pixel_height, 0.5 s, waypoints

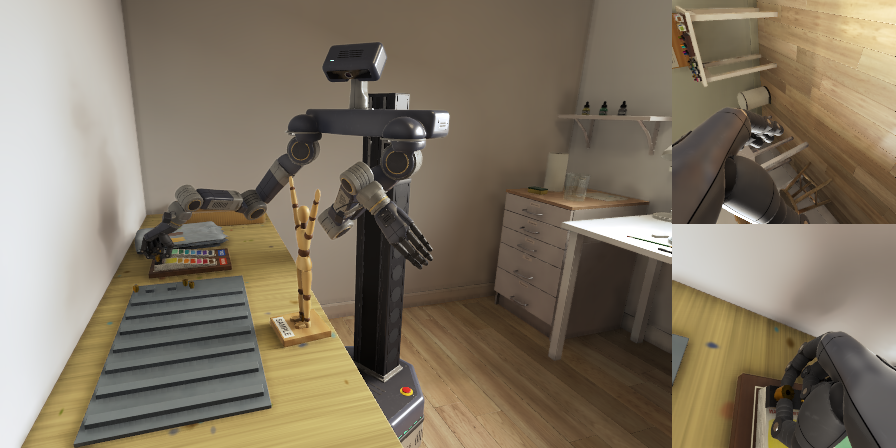R -576 483 1248, 0 100 0, -100 0 6, 3, tips 15 35 106, 19 59 108, 7 45 63, -10 43 56, -22 42 51. L 205 347 994, 69 65 31, -14 -29 95, 96, tips 15 12 123, 21 -106 124, 4 -106 125, -13 -107 122, -28 -104 102. Base. Camera 533, 0 27 96, 100 -1 0

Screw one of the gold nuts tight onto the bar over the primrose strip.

R158259050500553499498t508523484i504478484m500500500r500500500l500500500 L412249186500500500500 B500500500
